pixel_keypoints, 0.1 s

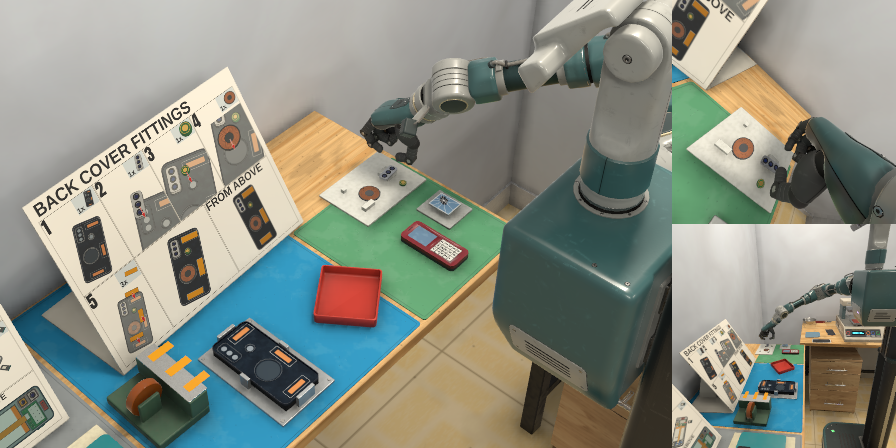R 95 -119 1876, 1 70 72, -82 -41 41, 15, tips 17 26 107, 17 68 108, 6 44 74, -10 40 66, -22 39 59. Base. Camera 1294, -1 -71 -70

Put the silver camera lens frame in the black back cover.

R550328511556412510542402509t500499499i499500500m500500500r500499500l500500500 B500500500
